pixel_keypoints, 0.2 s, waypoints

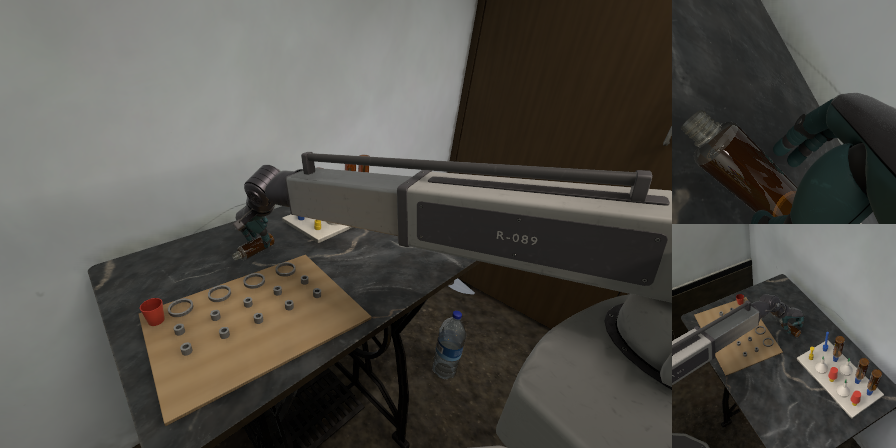R -208 41 898, 18 74 64, -76 -32 57, 49, tips 15 15 122, 24 80 123, 6 80 123, -9 31 78, -18 32 70. Base. Camera 499, 1 -88 -48

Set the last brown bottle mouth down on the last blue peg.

R413463514432528498414514503t500499500i500500500m500500500r500500499l500500501 B500500500
